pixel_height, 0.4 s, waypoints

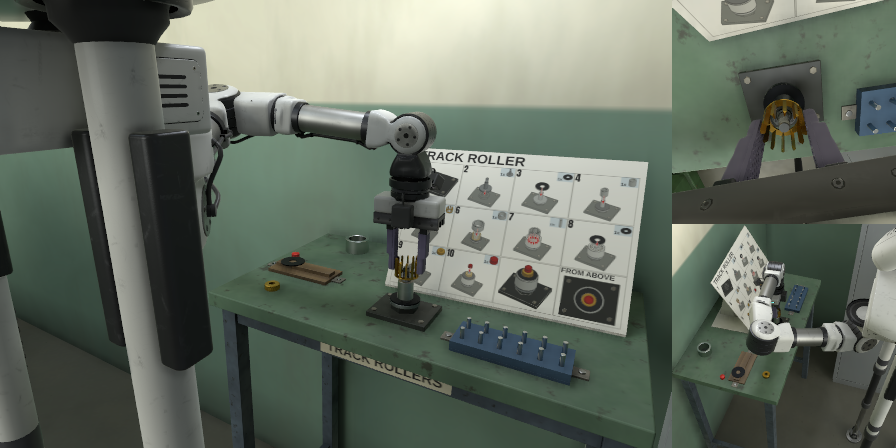R 124 292 734, 1 100 0, 89 -1 -45, 40. Base. Camera 387, 0 29 96, 100 0 0

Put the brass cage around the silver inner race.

R405265091500500500488 B499500500
